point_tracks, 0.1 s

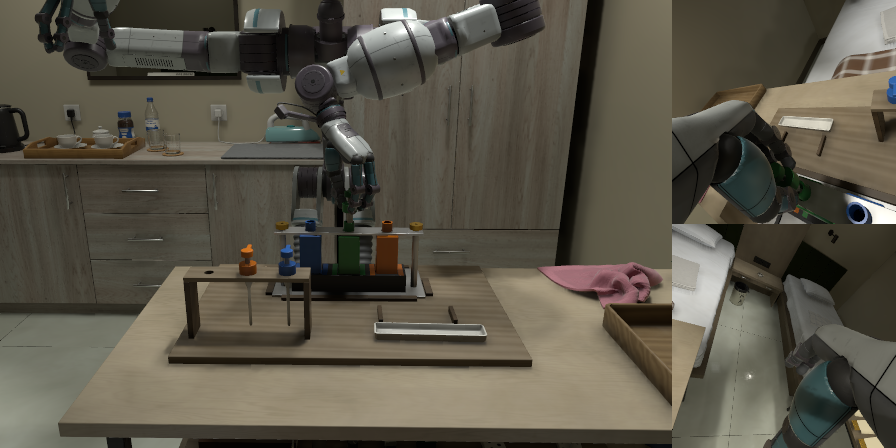R -531 -382 1214, 1 95 31, -44 28 -86, 119, tips 21 -14 152, 30 130 154, 6 130 155. L 29 -45 1187, 3 95 30, -69 -20 70, 21, tips 21 -35 153, 34 -76 155, 9 -77 154. Base. Camera 535, 0 -95 -31
0: (74.7, -19.7, 1.177)
1: (108.4, 41.5, 1.273)
2: (54.9, 42.2, 1.155)
3: (0.021, -0.014, 0.152)
4: (0.030, 0.130, 0.154)
5: (0.006, 0.130, 0.155)
10: (347.9, 143.1, 1.152)
11: (342.1, 199.3, 1.202)
12: (356.1, 202.8, 1.173)
13: (0.021, -0.035, 0.153)
14: (0.034, -0.076, 0.155)
15: (0.009, -0.077, 0.154)
base: (0.000, 0.000, 0.000)

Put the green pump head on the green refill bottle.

0: (74.7, -19.6, 1.177)
1: (108.4, 41.6, 1.274)
2: (54.9, 42.3, 1.155)
10: (347.9, 151.2, 1.157)
11: (344.6, 207.6, 1.201)
12: (353.3, 209.8, 1.183)
13: (0.023, -0.051, 0.149)
14: (0.032, -0.068, 0.153)
15: (0.008, -0.070, 0.152)
